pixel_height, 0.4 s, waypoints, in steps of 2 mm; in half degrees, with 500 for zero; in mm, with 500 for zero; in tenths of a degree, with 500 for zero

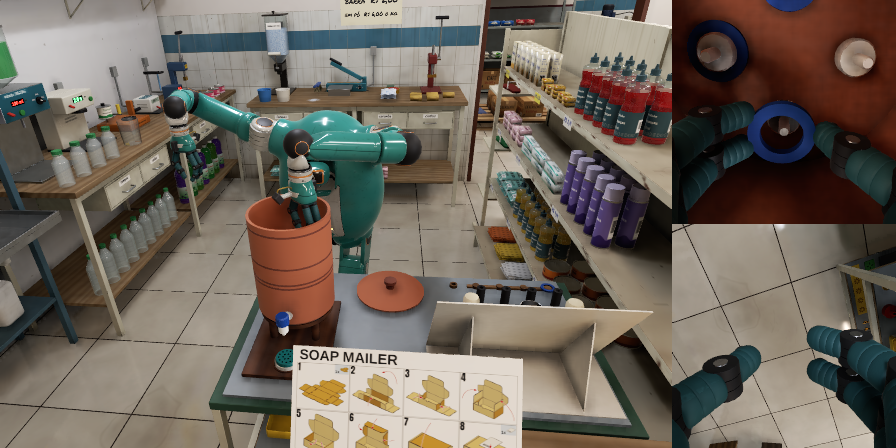R -529 556 1434, 0 100 0, 92 0 -38, 28, tips 0 -23 145, 12 22 146, -12 22 147. L -103 558 1014, -1 100 0, -61 0 79, 35, tips 0 26 145, 12 -26 146, -12 -26 146. Base. Camera 1666, -2 47 88, 100 4 0

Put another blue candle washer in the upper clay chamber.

R188175555500500500501t500500500i500500500m500500500 L303231553500500500486t500495499i500503500m500505499 B500500500
